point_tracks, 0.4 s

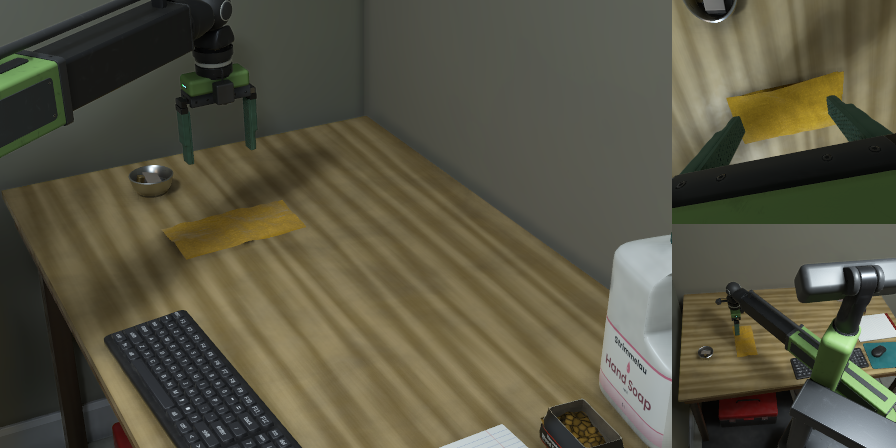R -205 -133 1980, 2 88 47, 87 -24 42, 108. Camera 948, -1 -88 -47
0: (214.3, 84.0, 1.924)
1: (185.4, 155.7, 1.954)
2: (251.7, 140.1, 2.007)

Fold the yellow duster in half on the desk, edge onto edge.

done
